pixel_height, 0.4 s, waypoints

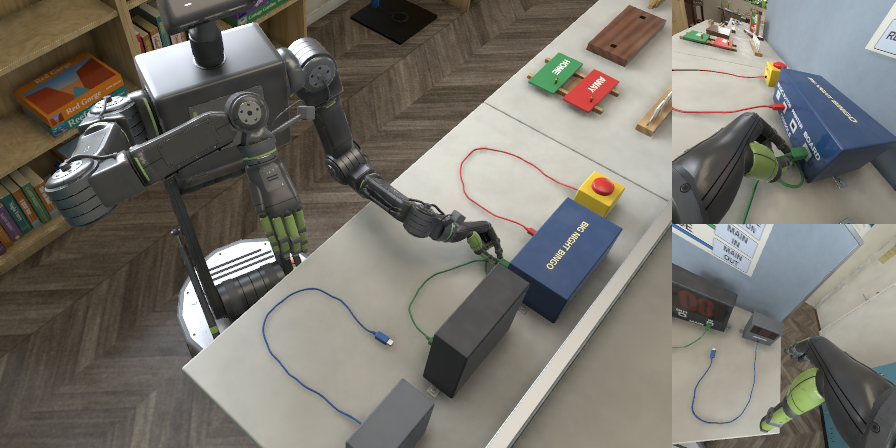R -85 889 685, 0 100 0, 45 0 -89, 96, tips 15 -12 123, 21 106 124, 4 106 125, -13 107 122, -28 104 102. L 396 1234 851, 60 59 -54, -67 1 -74, 0, tips 13 -40 123, 16 -57 126, 7 -44 66, -10 -40 59, -21 -40 54. Base. Camera 1279, 0 79 61, 100 0 0

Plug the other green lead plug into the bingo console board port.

R286225390500500500500 L498261048499502499500t503492497i502512496m500499497r500498498l500498497 B500500500
